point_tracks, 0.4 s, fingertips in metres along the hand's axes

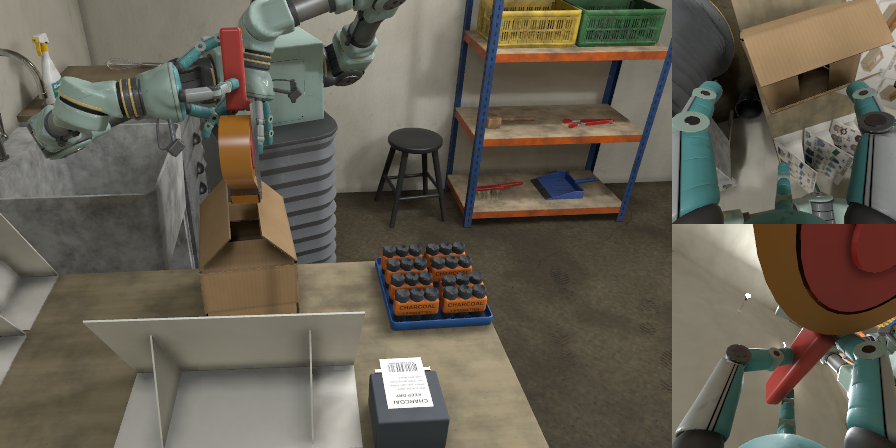R -159 -227 943, 96 -18 20, -26 -41 88, 73, tips 0 5 134, 36 32 146, -67 46 146. L -193 -177 1233, -18 95 26, 47 32 -83, 142, tips 0 82 146, 71 -41 147, -71 -41 147. Base. Camera 1695, 0 -85 -53
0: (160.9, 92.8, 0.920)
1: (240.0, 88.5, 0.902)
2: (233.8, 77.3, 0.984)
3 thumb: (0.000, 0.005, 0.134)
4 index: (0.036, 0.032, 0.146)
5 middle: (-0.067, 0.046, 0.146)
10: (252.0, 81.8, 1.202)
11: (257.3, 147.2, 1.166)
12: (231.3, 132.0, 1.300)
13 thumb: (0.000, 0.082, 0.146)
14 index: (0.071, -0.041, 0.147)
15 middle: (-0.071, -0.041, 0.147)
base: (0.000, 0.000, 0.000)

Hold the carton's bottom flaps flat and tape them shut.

0: (161.1, 91.9, 0.920)
1: (239.7, 86.7, 0.909)
2: (234.5, 77.4, 0.978)
3 thumb: (0.000, 0.020, 0.117)
4 index: (0.026, 0.010, 0.143)
5 middle: (-0.061, 0.035, 0.150)
10: (252.3, 81.6, 1.202)
11: (257.6, 146.9, 1.166)
12: (231.6, 131.8, 1.300)
13 thumb: (0.000, 0.083, 0.146)
base: (0.008, -0.016, 0.080)
